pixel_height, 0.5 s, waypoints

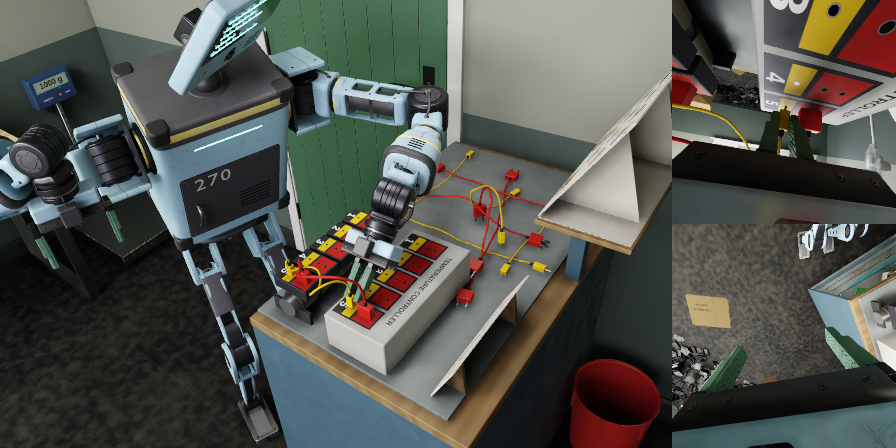R -536 626 823, 0 100 0, 85 0 52, 110. L -53 808 829, -45 70 -55, 77 -1 -63, 14. Base. Camera 936, -7 60 80, 99 11 0

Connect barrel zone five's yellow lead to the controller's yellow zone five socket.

R086247310 L353299115501500500486 B500500500
